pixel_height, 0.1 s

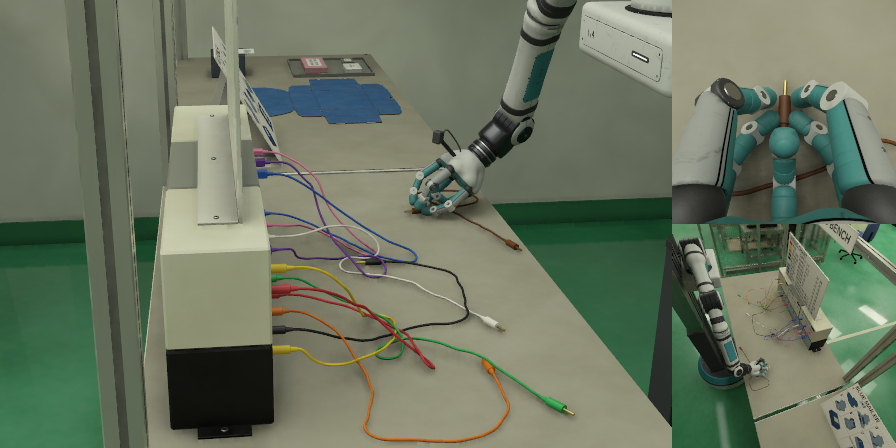R 185 705 1989, -72 66 -22, 34 61 72, 23, tips 0 -25 147, 23 -7 147, 9 8 144, 13 -17 93, -10 -6 144. Base. Camera 716, 0 35 94, 100 0 0

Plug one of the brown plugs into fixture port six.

R423207011500500500485t500500500i500500500m492494495r500500501l511506492 B500500500
